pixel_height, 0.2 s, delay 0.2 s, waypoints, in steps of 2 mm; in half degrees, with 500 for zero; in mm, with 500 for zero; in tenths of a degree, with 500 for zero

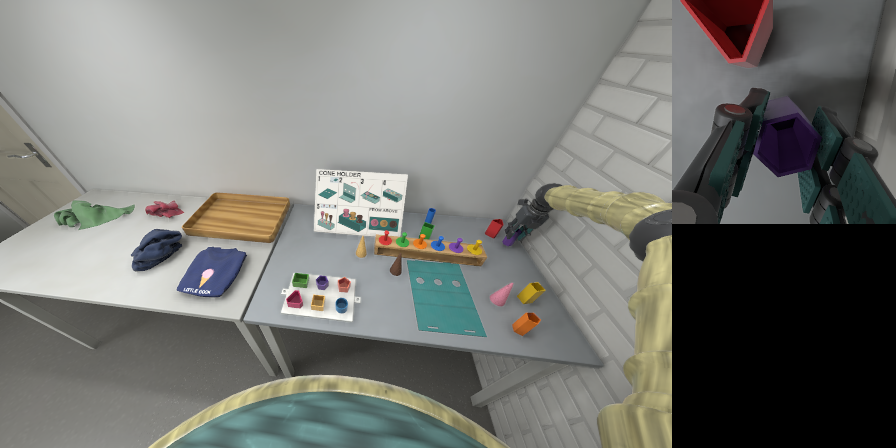R 788 687 713, 5 98 17, 97 0 -25, 33. Base. Camera 1571, 0 66 75, 100 0 0

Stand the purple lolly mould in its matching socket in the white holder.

R521218486501500499492 B501500499
